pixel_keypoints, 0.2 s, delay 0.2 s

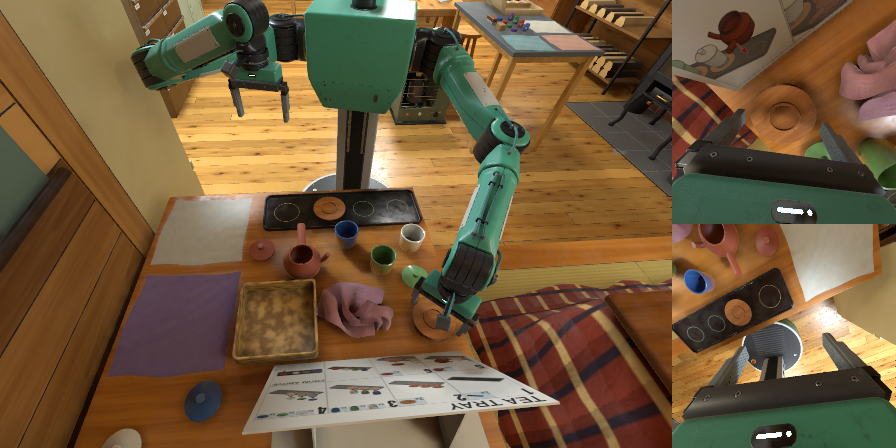R -186 -281 774, -2 65 76, -98 -15 10, 110. L 237 212 714, -2 64 77, -76 -50 40, 110. Base. Camera 725, 2 -65 -76

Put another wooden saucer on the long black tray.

R418261500 L613600513
